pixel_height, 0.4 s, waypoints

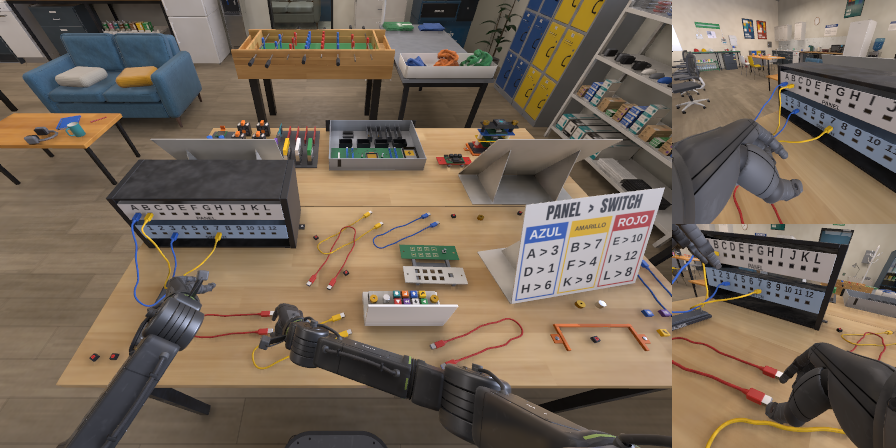R -162 693 264, -53 85 -3, -6 0 100, 17, tips 13 18 105, 13 60 106, 5 37 63, -8 34 56, -18 33 50. L -318 569 320, 22 77 60, 94 0 -35, 18, tips 12 -18 105, 12 -61 105, 6 -36 63, -8 -34 56, -18 -33 50. Base. Head 0 48. Camera 742, 0 75 67, 100 0 0

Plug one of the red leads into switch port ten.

R266329016500500501500t500500500i500500500m500500499r500500500l500500499 L202282172500500500499t500500499i500500500m500500500r500500500l500500499 B500500500 E497500
